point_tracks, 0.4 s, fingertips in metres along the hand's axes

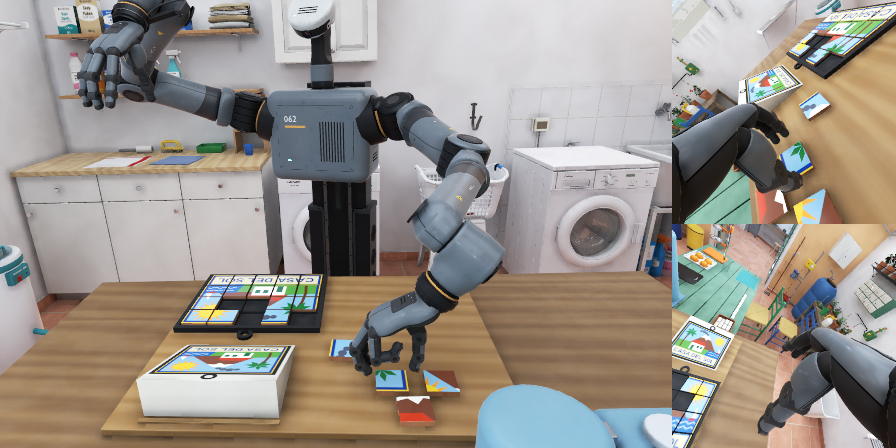R -379 -231 807, 3 94 34, -30 33 -90, 96, tips 17 -13 122, 29 106 123, 6 107 125, -18 107 121. L 86 219 698, 1 94 34, 100 1 -5, 57, tips 17 -9 124, 27 -84 125, 6 -83 125, -13 -40 67. Base. Camera 497, -3 -94 -34
0: (114.5, 25.1, 0.767)
1: (149.0, 94.5, 0.859)
2: (103.3, 99.3, 0.755)
3 thumb: (0.017, -0.013, 0.122)
4 index: (0.029, 0.106, 0.123)
5 middle: (0.006, 0.107, 0.125)
6 ring: (-0.018, 0.107, 0.121)
10: (391.6, 294.1, 0.657)
11: (414.0, 361.9, 0.696)
12: (364.7, 360.9, 0.700)
13 thumb: (0.017, -0.009, 0.124)
14 index: (0.027, -0.084, 0.125)
15 middle: (0.006, -0.083, 0.125)
16 ring: (-0.013, -0.040, 0.067)
base: (0.000, 0.000, 0.000)

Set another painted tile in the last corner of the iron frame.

0: (114.6, 25.1, 0.767)
1: (149.1, 94.5, 0.859)
2: (103.4, 99.3, 0.755)
4 index: (0.029, 0.106, 0.124)
10: (393.4, 297.1, 0.658)
11: (416.4, 364.7, 0.696)
12: (366.8, 364.2, 0.699)
